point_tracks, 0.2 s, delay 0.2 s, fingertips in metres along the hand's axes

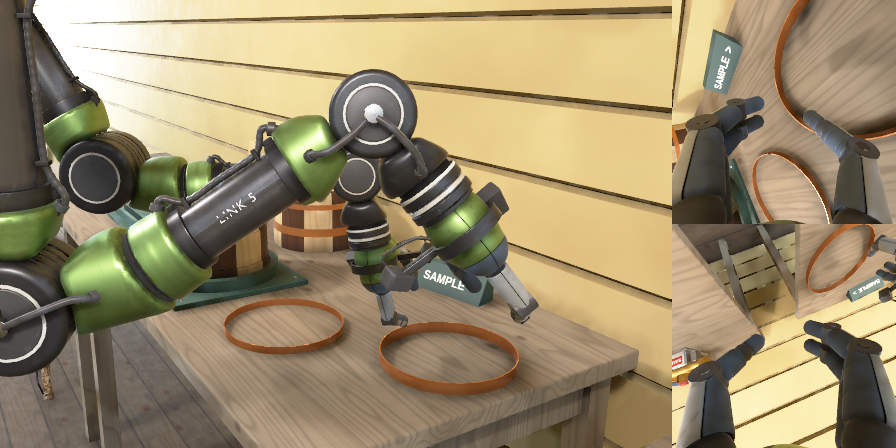R 163 68 696, 45 55 70, -47 -53 71, 43, tips 0 -31 145, 12 30 147, -12 30 147. L 103 118 1060, 38 58 72, -17 81 -56, 43, tips 0 30 145, 12 -30 147, -12 -30 146. Base. Camera 481, 0 -96 -27
0: (459.1, 225.5, 0.611)
1: (518.0, 310.4, 0.674)
2: (478.3, 272.8, 0.718)
3 thumb: (0.000, -0.031, 0.145)
4 index: (0.012, 0.030, 0.147)
5 middle: (-0.012, 0.030, 0.147)
10: (375.5, 257.1, 0.974)
11: (399.9, 318.1, 1.042)
12: (404.5, 282.2, 1.078)
13 thumb: (0.000, 0.030, 0.145)
14 index: (0.012, -0.030, 0.147)
15 middle: (-0.012, -0.030, 0.146)
base: (0.000, 0.000, 0.000)

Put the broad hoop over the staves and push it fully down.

0: (484.6, 230.5, 0.698)
1: (515.2, 311.1, 0.768)
2: (460.4, 297.5, 0.794)
4 index: (0.012, 0.029, 0.147)
5 middle: (-0.012, 0.030, 0.146)
10: (410.6, 233.7, 1.007)
11: (425.5, 299.4, 1.071)
12: (401.0, 274.5, 1.112)
13 thumb: (0.000, 0.031, 0.145)
14 index: (0.012, -0.030, 0.146)
